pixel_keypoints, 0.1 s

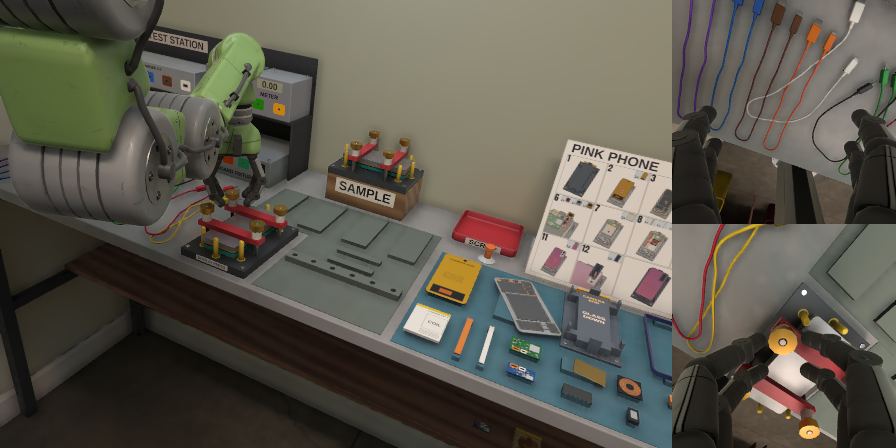R -198 -55 954, -12 88 46, 96 -3 29, 33, tips 18 -24 147, 18 25 147, -18 24 147, -18 -25 147. L -565 -246 1084, -11 88 46, 99 13 1, 126, tips 18 74 147, 18 -74 147, -18 -74 147, -18 74 147. Base. Camera 498, 11 -88 -46

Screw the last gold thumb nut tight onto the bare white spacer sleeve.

R400368500384458497413454505t500500500i500500500m500499499r500500500 L236247500 B500500500
